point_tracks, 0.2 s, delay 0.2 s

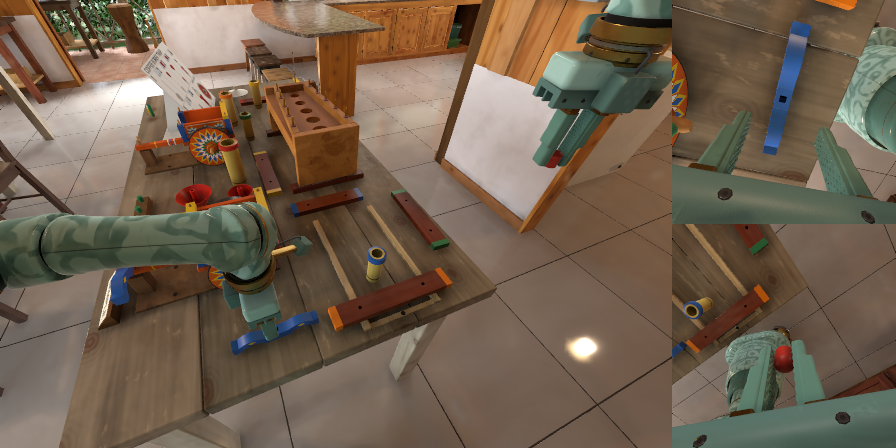R 302 -95 377, 0 70 71, 100 1 -2, 17. L -123 161 481, -1 71 71, 39 66 -65, 62. Base. Head 0 45. Camera 547, 0 -71 -71
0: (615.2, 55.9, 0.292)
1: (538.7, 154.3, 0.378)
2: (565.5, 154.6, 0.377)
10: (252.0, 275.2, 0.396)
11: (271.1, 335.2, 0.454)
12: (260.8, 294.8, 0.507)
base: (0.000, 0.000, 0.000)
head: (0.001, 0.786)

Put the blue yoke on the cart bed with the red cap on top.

0: (615.4, 55.8, 0.292)
1: (544.9, 154.3, 0.377)
2: (559.4, 154.5, 0.377)
10: (255.1, 285.1, 0.414)
11: (273.3, 341.3, 0.473)
12: (263.1, 301.6, 0.526)
